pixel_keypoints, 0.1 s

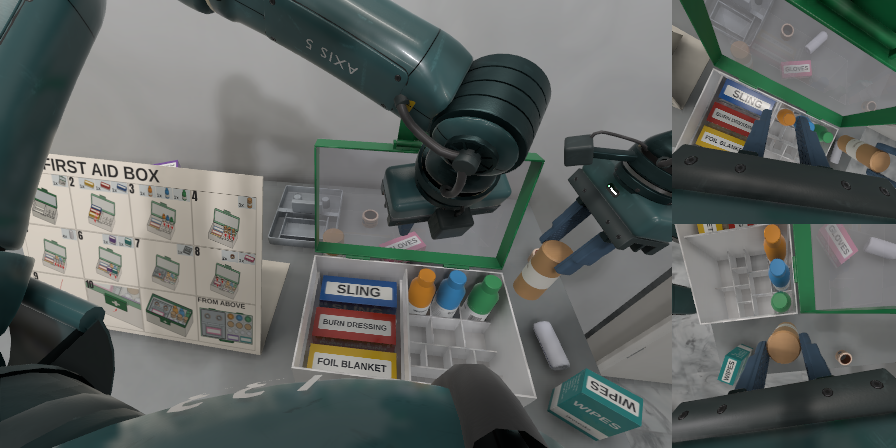R 298 36 433, -23 65 73, 1 -75 67, 38. L 108 -1 416, 3 34 94, 99 -13 2, 32. Base. Head 21 47. Camera 553, 0 -68 -73

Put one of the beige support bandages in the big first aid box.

R792419393711552427697501422 L570362467571445477532464465 B500500500
